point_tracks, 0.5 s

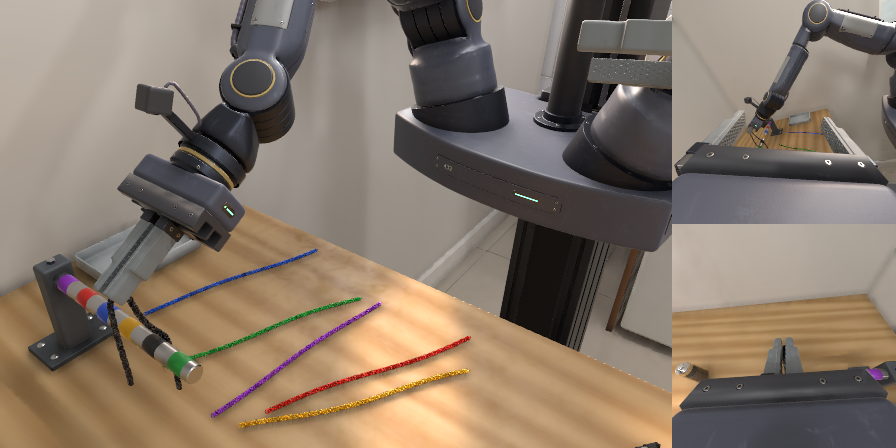R -195 55 508, -53 80 -28, -78 -33 54, 4. L 214 -135 461, -88 -19 44, 46 -4 89, 110. Camera 1313, 0 -85 -52
0: (195.9, 179.6, 0.542)
1: (122.8, 290.3, 0.502)
2: (107.1, 279.7, 0.515)
10: (782.3, 64.3, 0.408)
11: (603.3, 70.9, 0.519)
12: (596.2, 34.0, 0.404)

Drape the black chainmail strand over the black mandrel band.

0: (205.6, 222.6, 0.571)
1: (136.0, 329.6, 0.531)
2: (123.3, 320.4, 0.542)
10: (782.1, 64.5, 0.408)
11: (603.1, 71.1, 0.519)
12: (595.9, 34.1, 0.404)
